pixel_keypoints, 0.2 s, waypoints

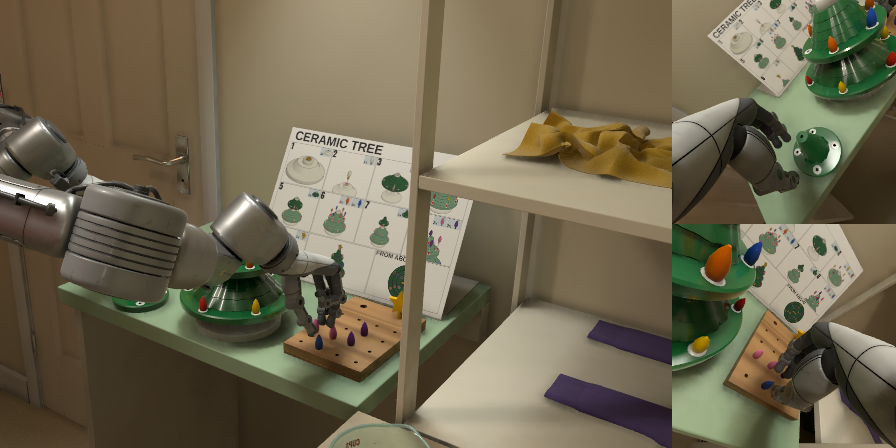R -29 157 1219, 19 94 29, 65 -34 68, 19, tips 16 33 134, 26 68 135, 7 68 136, -11 43 72. L -401 44 1392, -2 93 36, -82 19 -54, 44, tips 14 -21 134, 25 -81 135, 7 -81 135, -11 -44 71. Base. Camera 655, 2 -93 -36

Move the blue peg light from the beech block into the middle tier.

R466562510474672511488659508t500501499i500500500m500500500r500500500 L275441500263540500297529500t500500500i500500500m500500500r500500499 B500500500
